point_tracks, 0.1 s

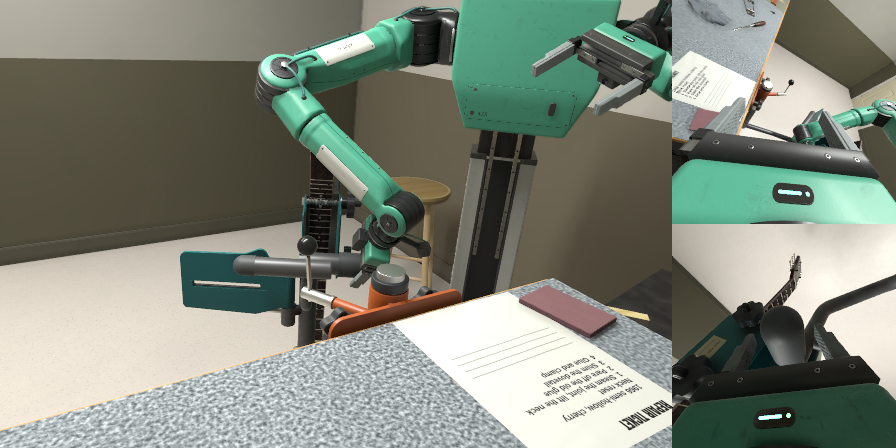R 46 90 1124, -38 52 76, -6 81 -58, 86. L 344 -203 742, -85 51 -15, -49 -63 60, 110. Camera 1309, 6 -92 -38
0: (379.4, 236.3, 1.033)
1: (356.3, 243.6, 1.155)
2: (354.7, 284.4, 1.094)
10: (630.8, 47.8, 0.760)
11: (536.7, 65.4, 0.781)
12: (604.6, 106.8, 0.703)

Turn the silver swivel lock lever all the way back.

0: (379.0, 232.5, 1.023)
1: (356.2, 240.9, 1.146)
2: (354.7, 281.7, 1.083)
10: (630.6, 47.7, 0.760)
11: (536.5, 65.3, 0.781)
12: (604.4, 106.7, 0.703)
